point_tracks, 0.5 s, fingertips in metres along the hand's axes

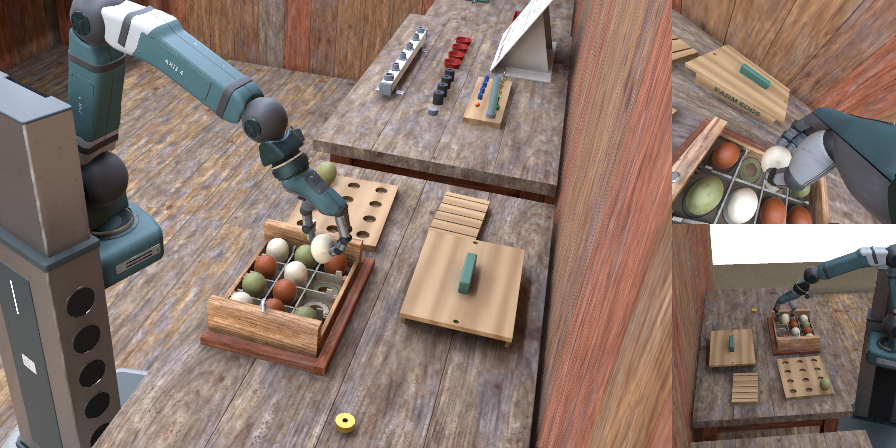R -21 29 1311, -4 82 56, 85 32 -41, 34, tips 15 22 124, 22 71 125, 4 72 126. Base. Camera 858, 6 -84 -54
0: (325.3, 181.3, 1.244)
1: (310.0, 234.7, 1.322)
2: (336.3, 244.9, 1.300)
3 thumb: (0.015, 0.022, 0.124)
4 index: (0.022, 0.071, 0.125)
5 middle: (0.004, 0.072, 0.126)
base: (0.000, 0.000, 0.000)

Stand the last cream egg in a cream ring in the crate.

0: (317.3, 224.2, 1.225)
1: (306.6, 277.1, 1.302)
2: (324.8, 286.1, 1.283)
3 thumb: (0.016, 0.034, 0.122)
4 index: (0.021, 0.063, 0.123)
5 middle: (0.004, 0.067, 0.124)
